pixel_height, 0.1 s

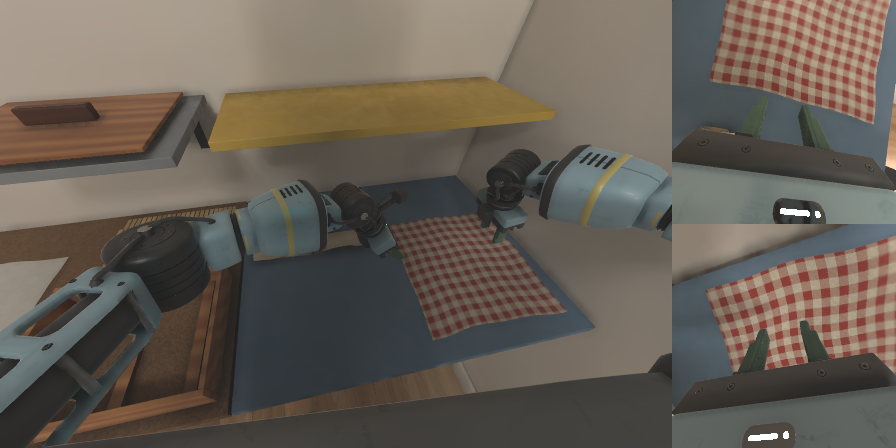R 419 478 419, 28 96 6, 16 2 -99, 44. L 149 474 363, 57 81 13, 22 0 -98, 44. Base. Head -6 47. Camera 551, 0 73 68, 100 0 0

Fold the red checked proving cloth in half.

R507233063499496493500 L405250067500503500500 B500500500
